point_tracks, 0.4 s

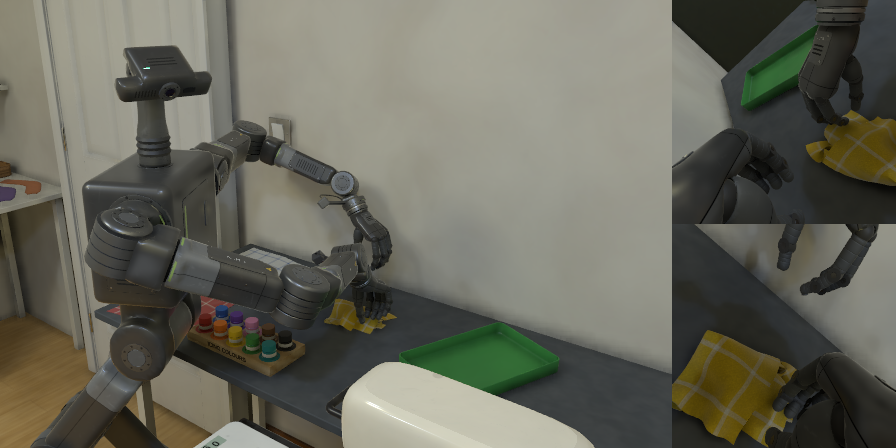R 76 230 1661, 0 94 35, 56 -29 78, 16, tips 15 31 125, 21 62 126, 4 63 125, -12 63 122, -28 65 109. L 87 105 1781, 0 95 32, -71 -23 67, 28, tips 15 -25 124, 21 -68 125, 4 -69 125, -12 -69 121, -27 -71 110. Base. Camera 831, 0 -94 -35
0: (366.1, 271.2, 1.619)
1: (361.3, 317.7, 1.647)
2: (368.9, 312.0, 1.675)
3: (0.015, 0.031, 0.125)
4: (0.021, 0.062, 0.126)
5: (0.004, 0.063, 0.125)
6: (-0.012, 0.063, 0.122)
7: (-0.028, 0.065, 0.109)
10: (368.2, 219.7, 1.742)
11: (360.8, 259.6, 1.797)
12: (374.0, 264.4, 1.765)
13: (0.015, -0.025, 0.124)
14: (0.021, -0.068, 0.125)
15: (0.004, -0.069, 0.125)
16: (-0.012, -0.069, 0.121)
17: (-0.027, -0.071, 0.110)
base: (0.000, 0.000, 0.000)

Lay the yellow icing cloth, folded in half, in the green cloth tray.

0: (366.1, 271.5, 1.619)
1: (361.2, 318.0, 1.647)
2: (368.8, 312.3, 1.675)
10: (373.4, 230.5, 1.720)
11: (365.3, 270.5, 1.775)
12: (378.7, 275.8, 1.742)
16: (-0.013, -0.070, 0.121)
